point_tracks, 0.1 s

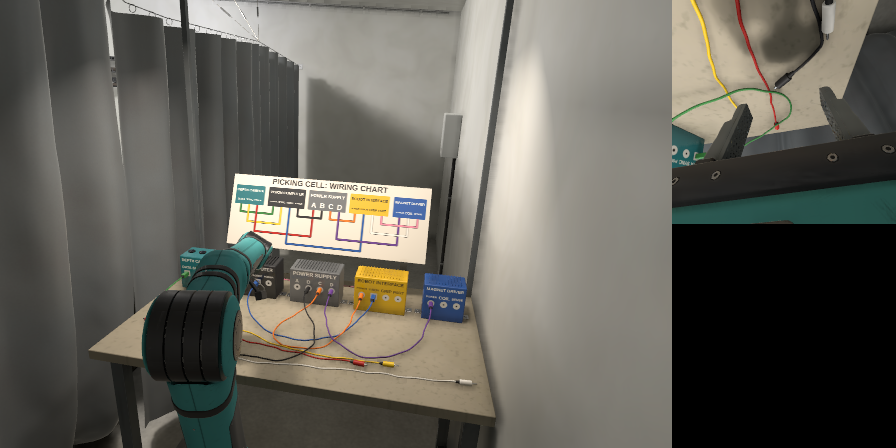R -334 245 1215, -52 78 34, -15 31 -94, 74. Base. Camera 721, 3 -95 -31
0: (235.0, 278.5, 1.174)
1: (222.9, 302.1, 1.259)
2: (209.1, 318.6, 1.171)
base: (0.000, 0.000, 0.000)

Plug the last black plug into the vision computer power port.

0: (231.0, 279.4, 1.169)
1: (217.2, 303.9, 1.250)
2: (205.4, 320.7, 1.161)
